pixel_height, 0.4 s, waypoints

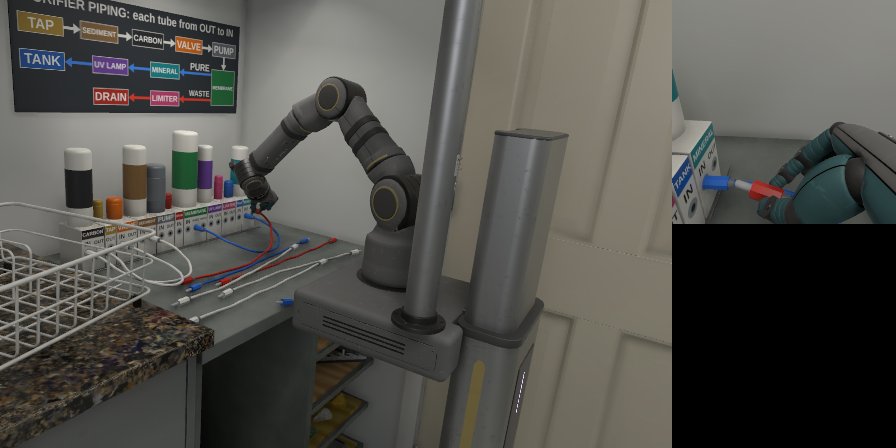R -189 360 1437, -40 75 53, 79 -1 62, 2, tips 13 29 104, 14 50 105, 5 37 54. Base. Camera 447, 2 26 97, 100 -9 0

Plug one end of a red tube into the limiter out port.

R243218057498462499498t506530485i506471483m500500499 B500500500
